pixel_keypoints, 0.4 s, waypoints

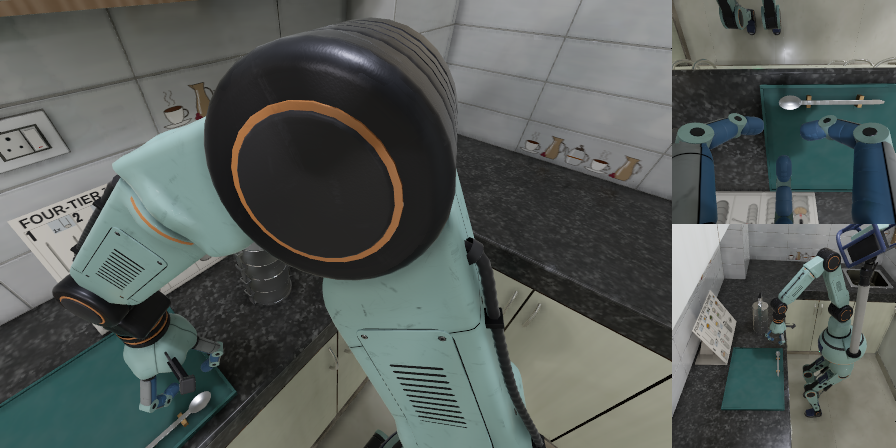R -258 256 512, 1 75 67, -95 21 -21, 44, tips 0 -33 138, 24 14 132, -25 14 132. Base. Camera 656, 0 -75 -67

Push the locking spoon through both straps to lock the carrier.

R328707550370743540336759542t500503495i497498499m505498498
